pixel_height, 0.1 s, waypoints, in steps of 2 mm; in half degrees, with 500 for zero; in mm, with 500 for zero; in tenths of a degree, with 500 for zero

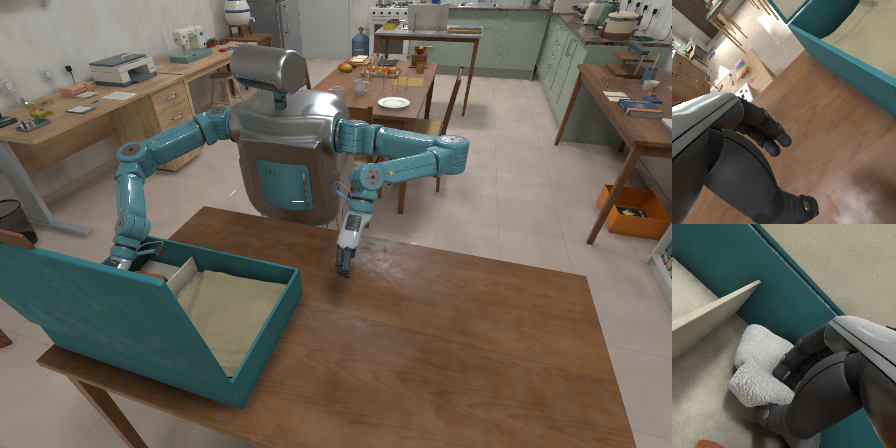R -601 753 641, -8 97 -24, -30 -25 -92, 29, tips 16 25 124, 21 71 125, 4 69 125. L 15 642 686, -1 100 0, 31 0 95, 57, tips 15 -11 124, 21 -83 125, 4 -83 125. Base. Camera 1592, -1 60 80, 100 2 0

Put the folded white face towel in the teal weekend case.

R118307420507500498507t500495500i500503500m500505500 L347262475500500500499t500500500i500501500m500500500 B500501500
